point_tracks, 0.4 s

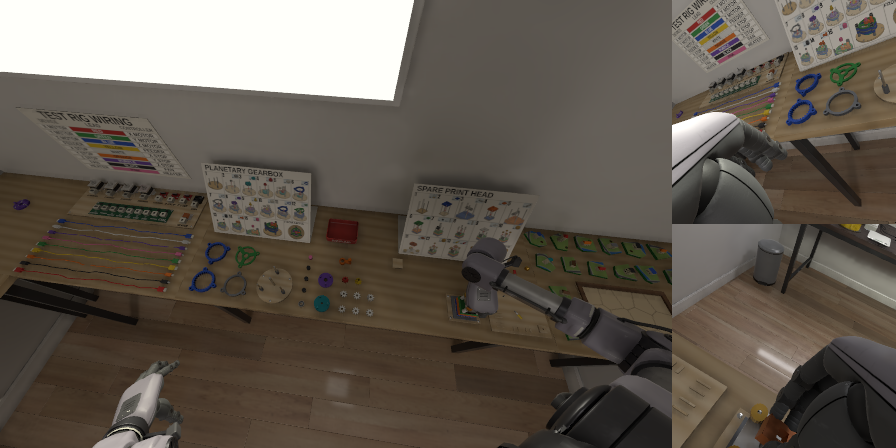R 458 245 765, 27 35 90, -4 93 -36, 15, tips 15 32 124, 22 63 125, 5 62 125, -12 43 56, -28 40 50. L -380 394 568, 0 53 85, 47 75 -47, 96, tips 15 12 123, 26 -105 124, 5 -106 125, -16 -106 122, -40 -102 103. Base. Head -28 58. Camera 910, 0 -53 -85
0: (491.4, 297.3, 0.657)
1: (478.6, 294.4, 0.771)
2: (480.5, 306.0, 0.758)
3: (0.015, 0.032, 0.124)
4: (0.022, 0.063, 0.125)
5: (0.005, 0.062, 0.125)
6: (-0.012, 0.043, 0.056)
7: (-0.028, 0.040, 0.050)
10: (138.1, 394.2, 0.466)
11: (177.4, 418.3, 0.540)
12: (169.7, 365.3, 0.595)
13: (0.015, 0.012, 0.123)
14: (0.026, -0.105, 0.124)
15: (0.005, -0.106, 0.125)
16: (-0.016, -0.106, 0.122)
17: (-0.040, -0.102, 0.103)
base: (0.000, 0.000, 0.000)
head: (-0.488, 1.013)

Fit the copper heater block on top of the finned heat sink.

0: (491.7, 296.5, 0.661)
1: (478.8, 296.3, 0.773)
2: (479.9, 303.0, 0.765)
3: (0.016, 0.046, 0.119)
4: (0.021, 0.057, 0.123)
5: (0.005, 0.054, 0.122)
7: (-0.027, 0.039, 0.051)
10: (138.1, 394.3, 0.466)
11: (177.4, 418.4, 0.540)
12: (169.8, 365.3, 0.595)
